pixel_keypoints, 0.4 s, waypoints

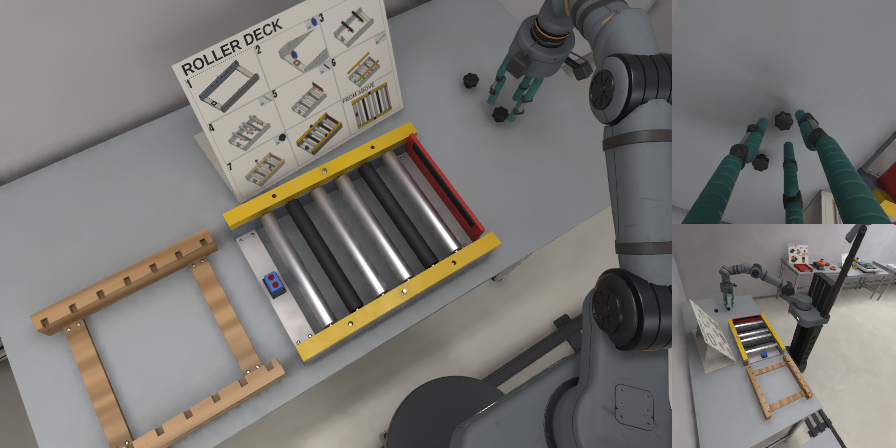R 365 -257 1076, -5 39 92, 20 90 -38, 50. Base. Camera 1783, 5 -39 -92

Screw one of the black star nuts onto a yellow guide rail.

R683281538
